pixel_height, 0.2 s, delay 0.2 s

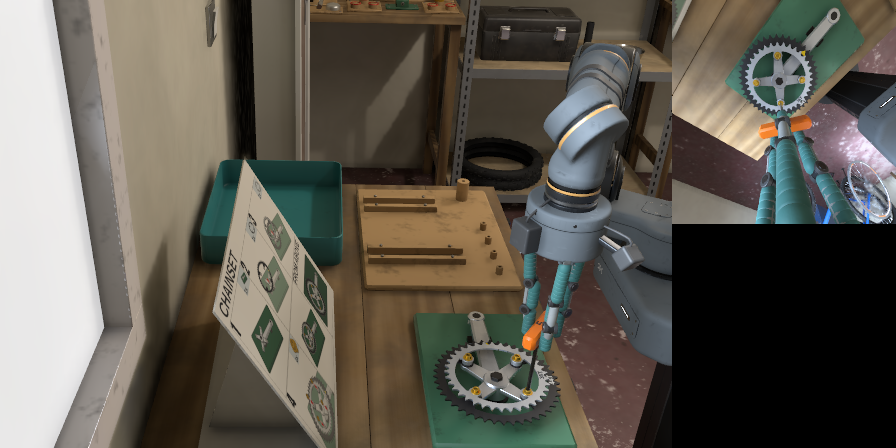R 292 631 830, -1 100 0, 9 0 100, 27. Base. Camera 799, 1 49 87, 100 -2 0

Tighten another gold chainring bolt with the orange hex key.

R541331168499551500473 B500500500
